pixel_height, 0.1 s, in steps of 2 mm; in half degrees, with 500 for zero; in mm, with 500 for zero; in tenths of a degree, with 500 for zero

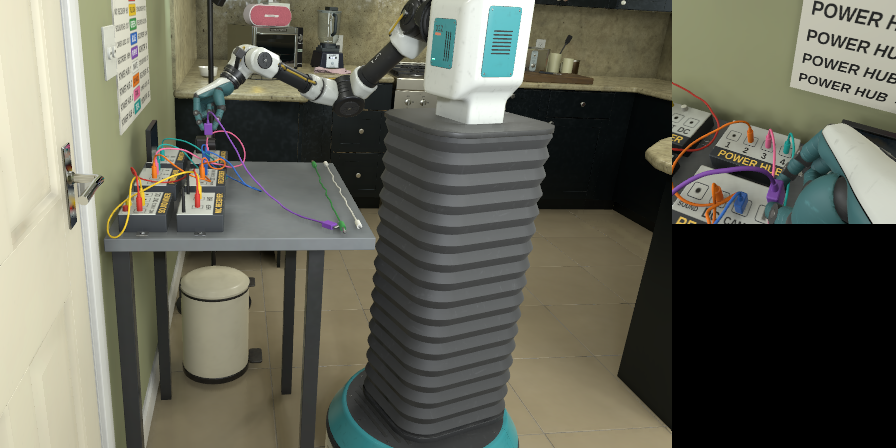R -321 326 1603, 8 88 -48, -99 2 -13, 7, tips 15 31 124, 16 61 126, 7 45 62, -11 43 55, -22 42 50. Base. Camera 1338, 2 34 94, 100 -6 0

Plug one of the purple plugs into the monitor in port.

R203132497488500499493t501514496i502485495m500500500r500500500l501500501 B500500500
